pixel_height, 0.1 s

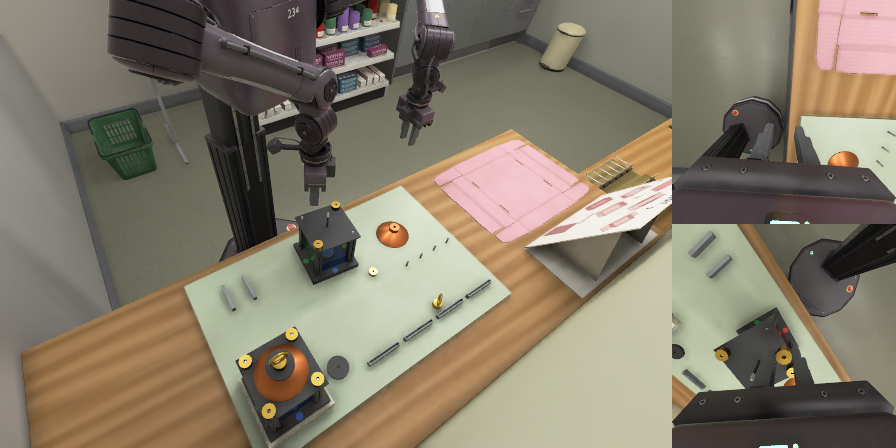R -18 617 576, -1 100 0, -5 0 100, 22. L 259 657 874, 0 100 0, 51 0 -86, 29. Base. Camera 818, 4 78 62, 100 -6 0

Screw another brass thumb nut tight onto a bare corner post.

R304204195500466500496 L407137161 B500500500
